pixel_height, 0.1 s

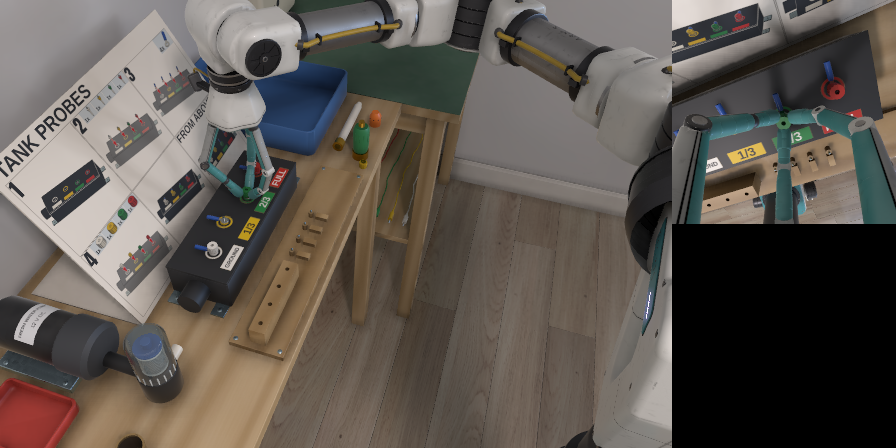R -137 662 687, 0 100 0, 93 0 36, 10, tips 0 -12 199, 9 6 199, -10 6 199. Base. Camera 741, 1 73 68, 100 -1 0

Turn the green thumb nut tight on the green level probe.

R245188080500513500490t500512495i484491493m517490493 B500500500
